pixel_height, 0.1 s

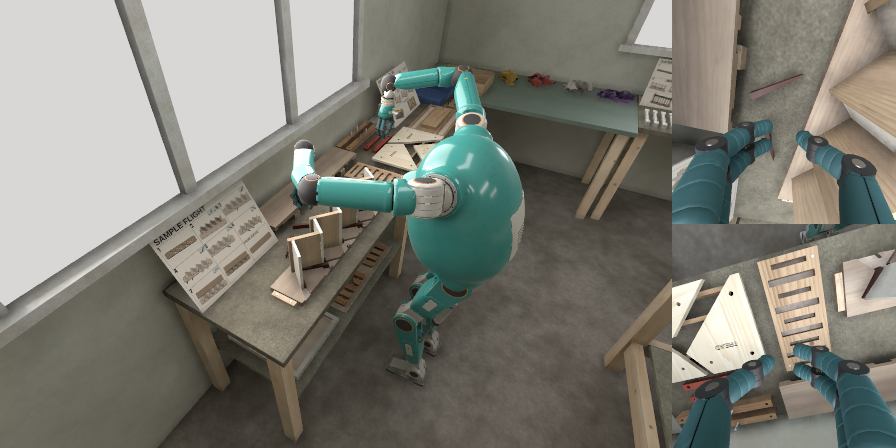R 225 824 1604, 0 100 0, -67 0 -75, 20, tips 0 -19 145, 12 18 147, -12 18 146. L -129 914 1179, -4 99 -12, 94 -1 -33, 25, tips 0 22 146, 12 -20 147, -12 -21 147. Base. Camera 1064, 0 65 76, 100 1 0

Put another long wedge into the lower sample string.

R384133239500500500501t500500500i500500500m500500500 L300210127500493500500i500500500m500500500
